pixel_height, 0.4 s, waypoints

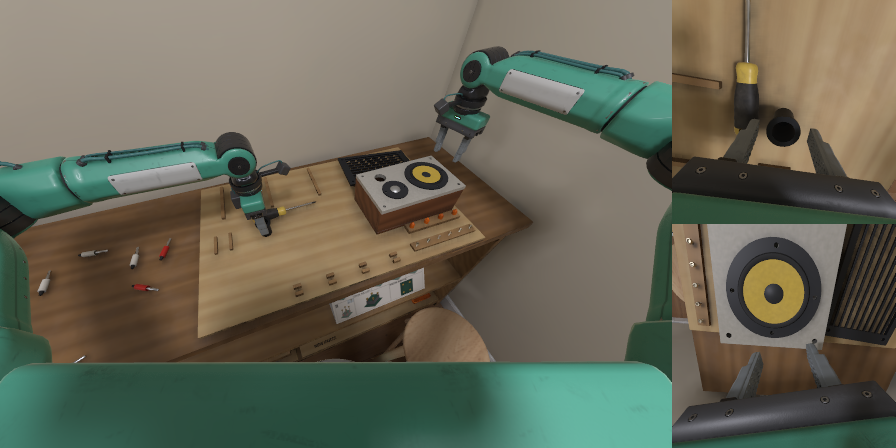R 325 373 577, 0 100 0, -59 0 81, 56. L -204 473 398, 0 100 0, 34 0 -94, 62. Base. Head 0 50. Camera 539, 0 77 63, 100 0 0

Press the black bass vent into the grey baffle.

R446151166 L261220066499500500446 B500500500
